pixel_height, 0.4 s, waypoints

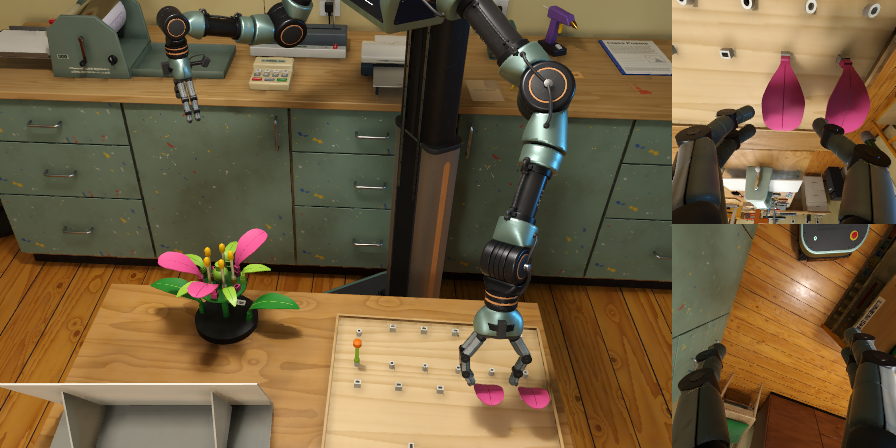R -417 867 1623, 0 100 0, 44 0 -90, 126, tips 0 -75 146, 12 74 147, -12 74 147. L 300 995 786, -3 93 -36, 100 0 -9, 64, tips 0 41 146, 12 -40 147, -12 -40 146. Base. Camera 1111, 0 62 78, 100 0 0

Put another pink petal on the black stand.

R185104244500500500500 L490375116500500500501t500500500i500500500m500500500 B500500500
